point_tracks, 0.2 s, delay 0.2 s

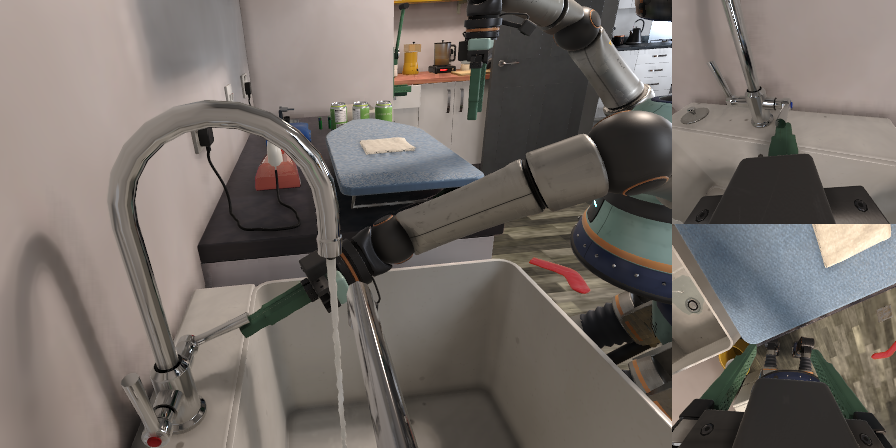R 293 -240 843, 6 90 42, 41 -41 81, 80. L -115 135 532, -86 50 -14, -36 -38 85, 0. Camera 1262, -6 -90 -43
0: (479.7, 46.9, 0.792)
1: (470.9, 113.4, 0.802)
2: (477.0, 105.0, 0.884)
10: (326.1, 278.2, 0.548)
11: (247.3, 320.3, 0.540)
12: (249.9, 329.4, 0.523)

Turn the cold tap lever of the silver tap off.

0: (479.6, 47.1, 0.792)
1: (470.8, 113.5, 0.802)
2: (476.9, 105.2, 0.884)
10: (305.0, 256.4, 0.527)
11: (221.7, 297.8, 0.520)
12: (223.3, 306.7, 0.502)
